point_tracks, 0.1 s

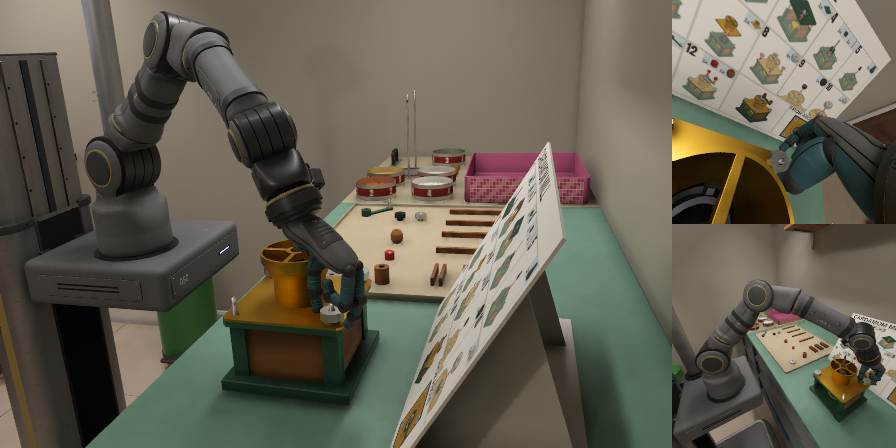R -3 101 673, -4 93 37, 74 28 -61, 22, tips 13 15 105, 13 63 105, 5 37 62. Base. Camera 1203, -6 -96 -29
0: (336.5, 213.8, 0.628)
1: (319.2, 304.2, 0.685)
2: (345.9, 317.7, 0.660)
3: (0.013, 0.015, 0.105)
4: (0.013, 0.063, 0.105)
5: (0.005, 0.037, 0.062)
base: (0.000, 0.000, 0.000)

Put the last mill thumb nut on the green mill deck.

0: (336.3, 210.8, 0.627)
1: (319.1, 301.7, 0.684)
2: (345.5, 314.9, 0.659)
3: (0.013, 0.016, 0.105)
5: (0.005, 0.036, 0.062)
